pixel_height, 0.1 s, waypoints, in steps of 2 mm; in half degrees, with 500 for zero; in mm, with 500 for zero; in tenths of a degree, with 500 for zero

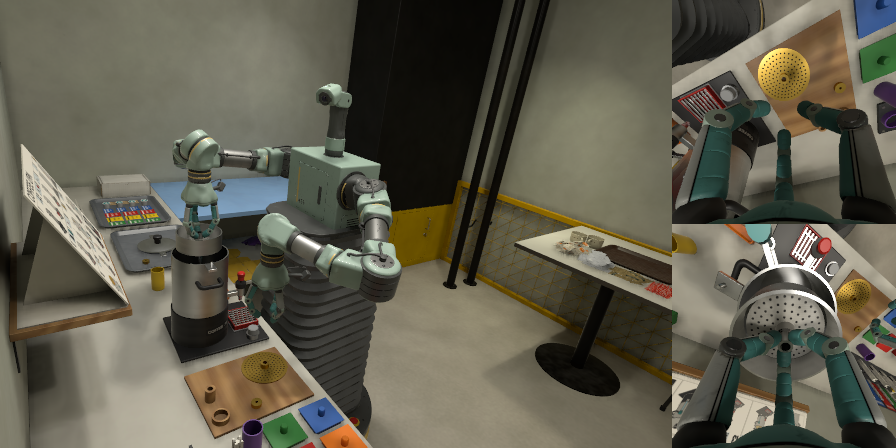R -328 472 1068, 0 100 0, 59 0 -81, 11, tips 0 -12 146, 12 7 146, -13 7 146. L -106 624 937, 0 100 0, 65 0 -76, 37, tips 0 26 146, 23 -13 146, -23 -13 146. Base. Camera 1573, 4 35 94, 99 -12 0

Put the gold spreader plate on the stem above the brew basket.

R199235545499502499489t500515492i481489488m519489488 L265344422499500500499t500499500i500500500m499499500 B500500500
